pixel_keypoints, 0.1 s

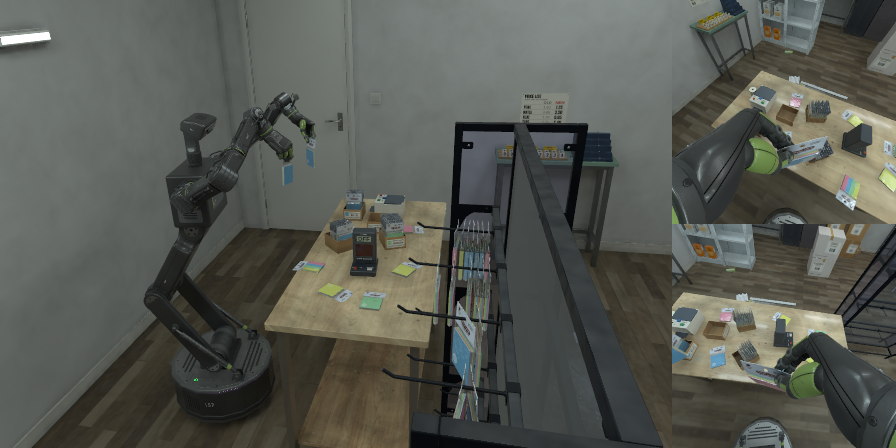R -207 -274 2119, 6 61 79, 88 34 -33, 0, tips 15 40 124, 23 52 125, 6 53 124, -10 43 56, -22 42 51. L -125 -389 2398, 14 97 -20, -85 2 -52, 0, tips 15 -40 124, 24 -51 126, 7 -52 125, -10 -43 56, -22 -42 51. Base. Camera 1091, -4 -91 -40

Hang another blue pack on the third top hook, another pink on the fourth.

R433359485434391486438393487t501510496i499494498m500496498r500499500l500500500 L460332488459367489463369487t502489496i498506498m499505497r500500500l501501501
